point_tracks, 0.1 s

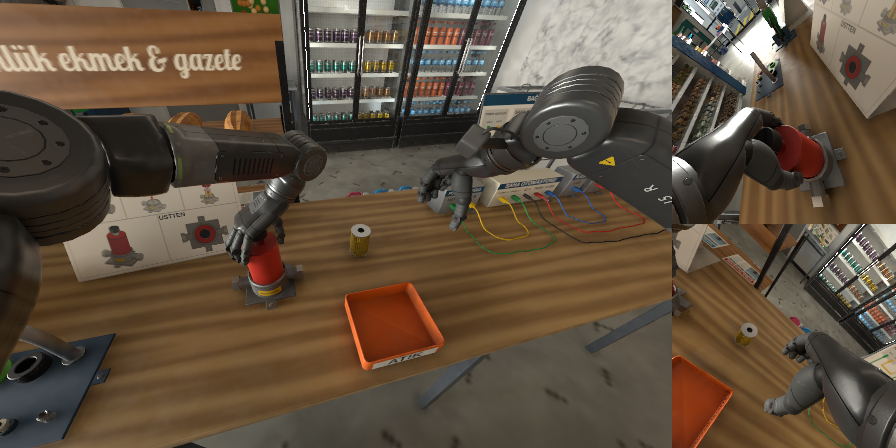R 201 -29 439, -2 77 64, -31 -61 73, 77, tips 15 1 124, 21 93 125, 4 93 125, -12 94 122, -27 95 107. L -165 48 499, -2 77 64, 89 -28 37, 75, tips 16 -5 125, 20 -95 125, 3 -94 125, -13 -87 122, -28 -90 109. Base. Camera 500, 2 -77 -64
0: (460.6, 147.7, 0.362)
1: (454.9, 223.1, 0.403)
2: (422.7, 195.1, 0.474)
3: (0.015, 0.001, 0.124)
4: (0.021, 0.093, 0.125)
5: (0.004, 0.093, 0.125)
6: (-0.012, 0.094, 0.122)
7: (-0.027, 0.095, 0.107)
10: (248.6, 199.7, 0.422)
11: (281.5, 238.1, 0.516)
12: (238.6, 251.6, 0.482)
13: (0.016, -0.005, 0.125)
14: (0.020, -0.095, 0.125)
15: (0.003, -0.094, 0.125)
16: (-0.013, -0.087, 0.122)
17: (-0.028, -0.090, 0.109)
base: (0.000, 0.000, 0.000)

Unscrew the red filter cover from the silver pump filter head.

0: (460.9, 147.6, 0.361)
1: (455.2, 223.1, 0.403)
2: (422.9, 195.0, 0.473)
4: (0.021, 0.092, 0.125)
6: (-0.012, 0.093, 0.122)
7: (-0.027, 0.095, 0.108)
10: (248.9, 199.5, 0.421)
11: (285.7, 244.2, 0.500)
12: (236.0, 245.0, 0.495)
13: (0.015, 0.004, 0.125)
14: (0.020, -0.099, 0.125)
15: (0.004, -0.099, 0.125)
16: (-0.012, -0.097, 0.122)
17: (-0.028, -0.097, 0.106)
